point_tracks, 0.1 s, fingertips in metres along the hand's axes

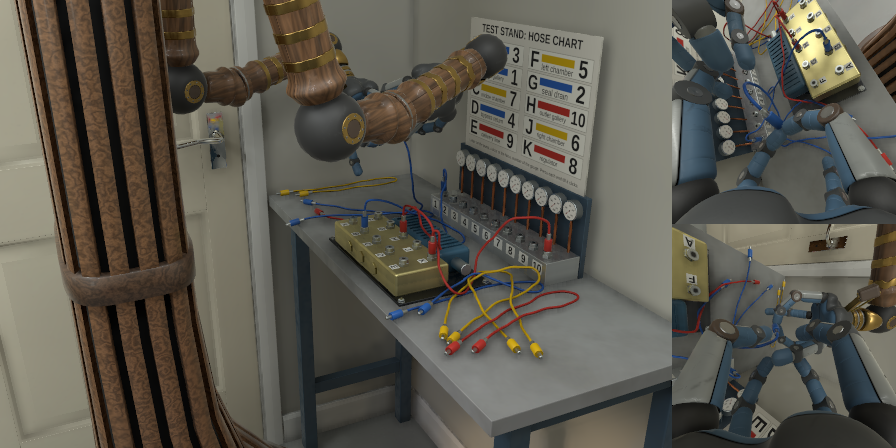R 141 -235 1547, -49 28 82, 30 -83 47, 53, tips 0 -36 179, 36 0 179, 0 36 179, -37 0 179. L 100 -184 1630, 45 86 -26, -79 25 -56, 0, tips 0 9 163, 113 0 178, 0 -8 162, -113 0 178. Camera 1485, -3 -93 -38
0: (431.7, 93.1, 1.448)
1: (394.3, 129.4, 1.530)
2: (402.8, 104.4, 1.564)
3 thumb: (0.000, -0.036, 0.179)
4 index: (0.036, 0.000, 0.179)
5 middle: (0.000, 0.036, 0.179)
6 ring: (-0.037, 0.000, 0.179)
10: (354.5, 102.0, 1.661)
11: (374.7, 144.7, 1.624)
12: (381.2, 143.1, 1.635)
13 thumb: (0.000, 0.009, 0.163)
14 index: (0.113, 0.000, 0.178)
15 middle: (0.000, -0.008, 0.162)
16 ring: (-0.113, 0.000, 0.178)

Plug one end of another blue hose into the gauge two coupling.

0: (426.1, 99.6, 1.465)
1: (389.7, 135.0, 1.548)
2: (398.4, 110.1, 1.581)
3 thumb: (0.000, -0.036, 0.178)
4 index: (0.037, 0.000, 0.178)
5 middle: (0.000, 0.037, 0.178)
10: (354.6, 102.0, 1.661)
11: (374.8, 144.6, 1.625)
12: (381.3, 143.0, 1.636)
13 thumb: (0.000, 0.001, 0.156)
14 index: (0.114, 0.000, 0.177)
15 middle: (0.000, 0.005, 0.152)
16 ring: (-0.114, 0.000, 0.177)
